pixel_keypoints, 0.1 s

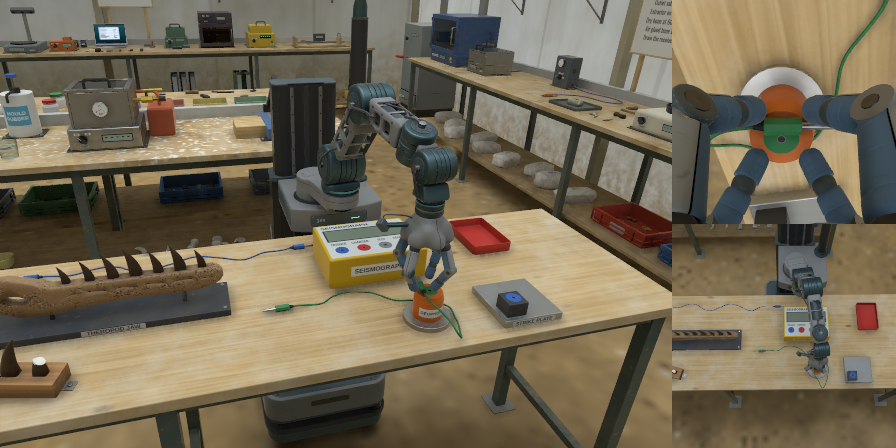R 190 119 1091, -1 89 45, 64 -34 69, 44, tips 0 -32 157, 32 0 158, 0 32 157, -32 0 158. Base. Camera 695, 1 -90 -44

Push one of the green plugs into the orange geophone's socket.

R589515505576596503592576507t500500500i500500500m500501500r499500500
